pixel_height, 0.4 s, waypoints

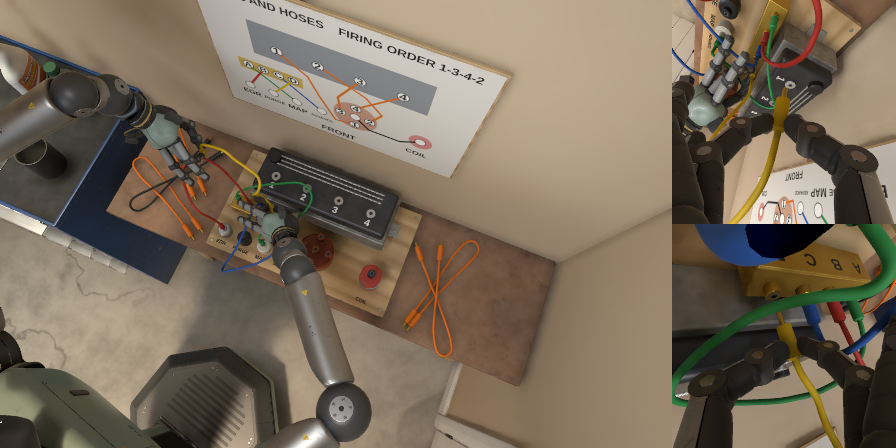R -163 1185 404, -25 68 69, -97 -22 -14, 3, tips 0 -4 139, 23 88 141, 0 17 147, -23 87 141. L -316 999 488, 50 86 -6, -2 8 100, 6, tips 0 8 144, 23 -77 145, 0 -15 146, -23 -76 145. Base. Camera 1309, 0 96 29, 100 0 0

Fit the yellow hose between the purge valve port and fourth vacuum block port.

R274209122505518507497t500530478i500500500m500443448r500500500 L198148309500500500494t500482491i500500500m500529485r500500500 B500500500
